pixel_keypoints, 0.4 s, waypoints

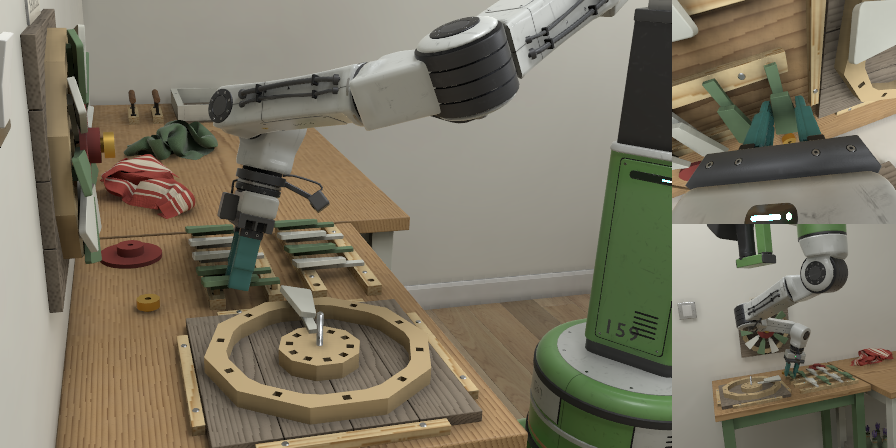R -138 76 1111, -23 97 3, 26 9 -96, 32. Base. Camera 483, 2 -94 -33

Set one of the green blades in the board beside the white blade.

R434420446409546445406550462 B500500500
